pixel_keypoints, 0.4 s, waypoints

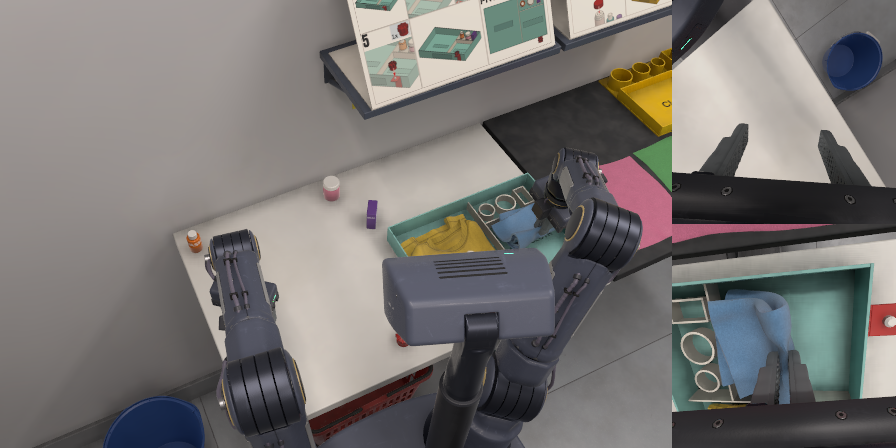R 455 6 1507, -3 52 86, 42 78 -46, 8. L -160 184 1285, 2 62 79, -96 -20 18, 70. Base. Camera 1274, -2 -62 -79

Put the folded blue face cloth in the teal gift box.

R722469504704510501710521502 L407593500393636500437652500 B500500500
